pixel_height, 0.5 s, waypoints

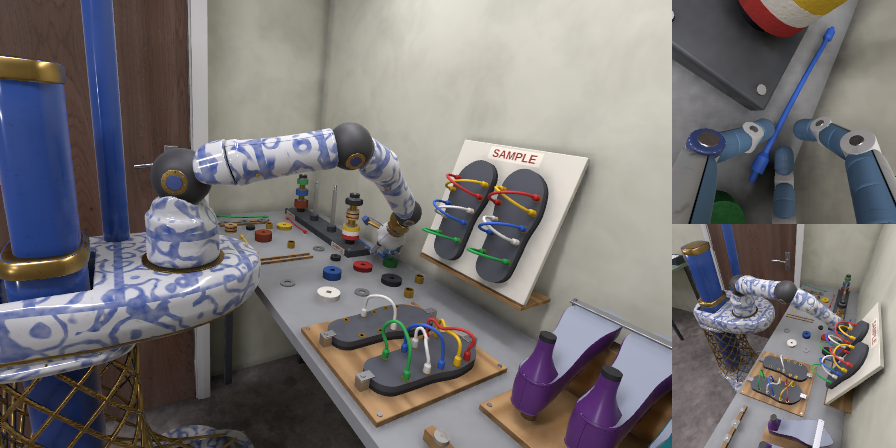R 189 428 1154, -12 71 70, 79 -35 50, 20, tips 0 -18 147, 16 9 147, -16 9 147. Base. Camera 451, 3 29 96, 100 -9 0

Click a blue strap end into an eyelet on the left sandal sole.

R379249020500499500501t500500499i501501501m500501501 B500500500
